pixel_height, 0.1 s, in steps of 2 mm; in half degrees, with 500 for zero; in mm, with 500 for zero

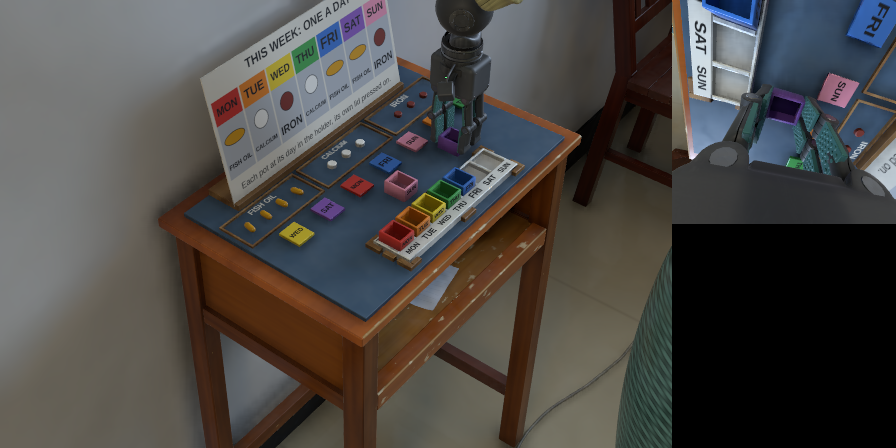R 181 1091 1452, 0 100 0, -77 0 64, 39. Camera 1929, -1 66 75, 100 1 0

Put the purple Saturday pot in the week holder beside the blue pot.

R455128422500500500492
